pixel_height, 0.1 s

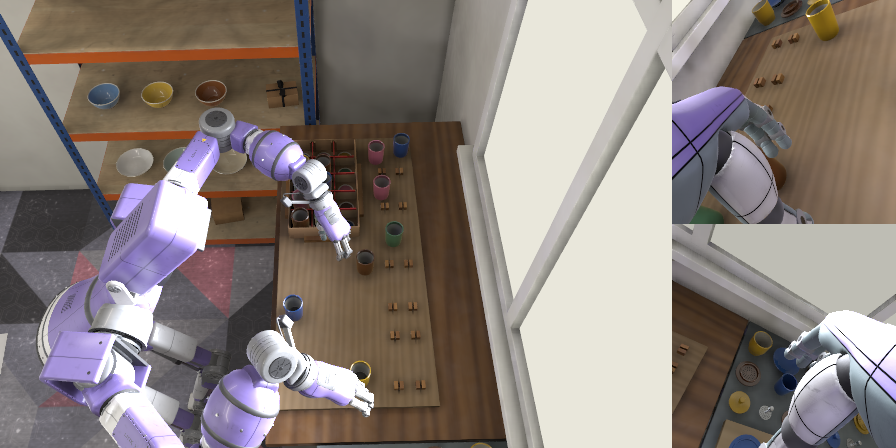R -20 1148 380, 0 100 0, 99 0 -15, 96, tips 15 -12 123, 21 106 124, 4 106 125, -13 107 122. L -36 1392 873, 0 100 1, -64 0 77, 62, tips 15 -8 124, 24 -85 125, 6 -85 125, -10 -40 65. Base. Camera 1506, -2 83 56, 100 2 0

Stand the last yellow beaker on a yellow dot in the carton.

R336394357500500500500 L336262114500502500499t500500500i500500500m500500500r500500500 B500500500
